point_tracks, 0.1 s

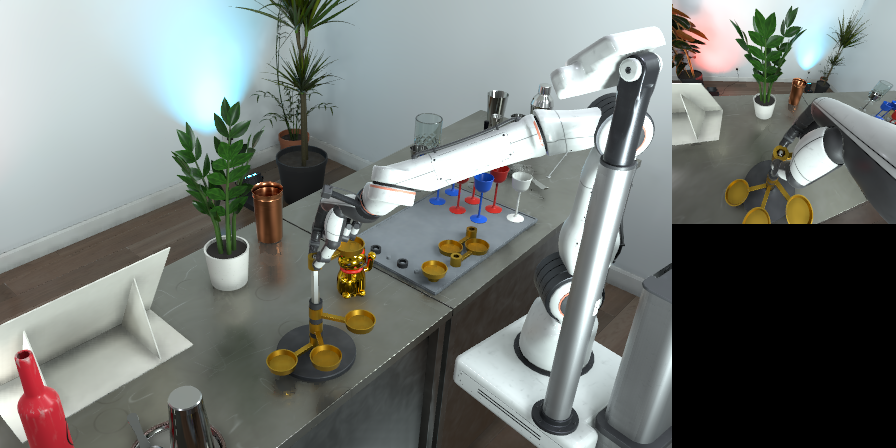R -43 69 1477, -39 83 40, -23 -51 83, 11, tips 21 43 176, 22 87 178, 9 64 89, -14 61 79, -31 59 72. Base. Camera 1115, 0 -85 -53
0: (336.9, 208.3, 1.429)
1: (316.8, 258.5, 1.464)
2: (313.9, 250.8, 1.490)
3: (0.021, 0.043, 0.176)
4: (0.022, 0.087, 0.178)
5: (0.009, 0.064, 0.089)
6: (-0.014, 0.061, 0.079)
7: (-0.031, 0.059, 0.072)
base: (0.000, 0.000, 0.000)

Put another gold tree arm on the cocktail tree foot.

0: (337.2, 215.8, 1.439)
1: (316.7, 264.2, 1.479)
2: (314.8, 259.1, 1.496)
3: (0.023, 0.069, 0.167)
4: (0.026, 0.060, 0.168)
6: (-0.015, 0.061, 0.079)
7: (-0.030, 0.059, 0.073)
